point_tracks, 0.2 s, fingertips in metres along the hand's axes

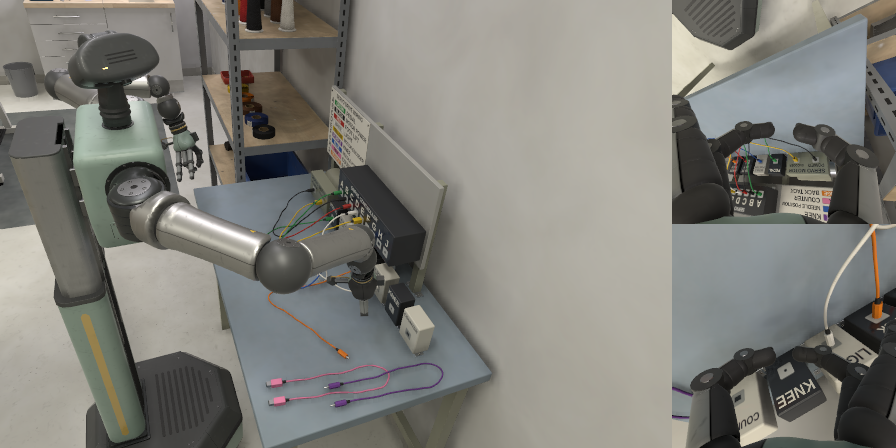R 80 220 1318, 8 58 81, 0 -81 59, 16, tips 0 -18 129, 23 102 129, 0 16 131, -23 103 129. L -509 -202 1690, 29 85 44, 14 -50 86, 18, tips 0 19 129, 23 -101 131, 0 -17 130, -23 -96 135. Base. Camera 1020, 8 -81 -59
0: (361.6, 279.6, 1.221)
1: (363.2, 305.7, 1.308)
2: (362.6, 294.2, 1.329)
3 thumb: (0.000, -0.018, 0.129)
4 index: (0.023, 0.102, 0.129)
5 middle: (0.000, 0.016, 0.131)
6 ring: (-0.023, 0.103, 0.129)
10: (182.4, 137.5, 1.637)
11: (198.7, 165.9, 1.707)
12: (194.5, 170.0, 1.674)
13 thumb: (0.000, 0.019, 0.129)
14 index: (0.023, -0.101, 0.131)
15 middle: (0.000, -0.017, 0.130)
16 ring: (-0.023, -0.096, 0.135)
base: (0.000, 0.000, 0.000)

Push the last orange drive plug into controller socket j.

0: (354.6, 283.4, 1.204)
1: (358.1, 311.8, 1.284)
2: (359.3, 300.5, 1.306)
5 middle: (0.000, 0.017, 0.131)
6 ring: (-0.023, 0.102, 0.130)
10: (182.3, 137.5, 1.637)
11: (198.6, 165.9, 1.707)
12: (194.4, 170.0, 1.674)
13 thumb: (0.000, 0.018, 0.128)
14 index: (0.023, -0.103, 0.128)
15 middle: (0.000, -0.017, 0.131)
16 ring: (-0.023, -0.101, 0.131)
